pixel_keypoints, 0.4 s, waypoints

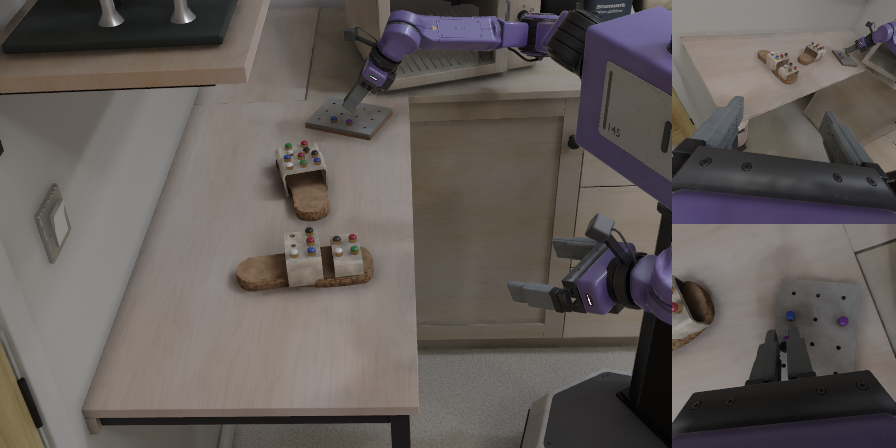R 33 -272 1960, -52 62 59, 18 -60 78, 14. L 276 61 1177, -61 -5 79, 68 -54 49, 94. Camera 1024, -7 -80 -59

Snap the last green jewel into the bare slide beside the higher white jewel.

R529286427497356428498348423 L780580500726531500678604500
